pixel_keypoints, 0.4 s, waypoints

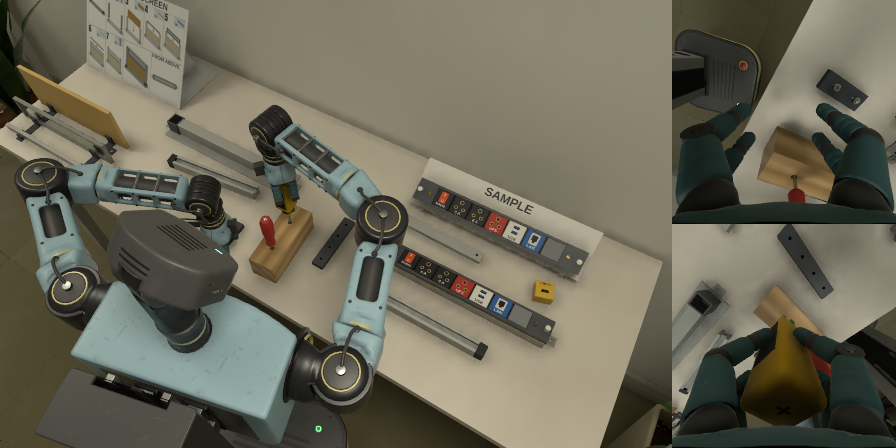R -121 -71 1227, 4 55 83, 28 80 -54, 18, tips 18 -18 130, 19 16 130, -19 16 130, -19 -17 129. L -269 62 1271, 3 55 84, 3 -84 54, 66, tips 19 41 131, 19 -41 131, -19 -41 131, -19 41 131. Base. Camera 1902, -3 -54 -84

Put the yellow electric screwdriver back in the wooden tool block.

R443415520448458515451468522t499533482i503452459m503452456r502548453 L378497500392516498386558502i500500500m500500500 B500500500
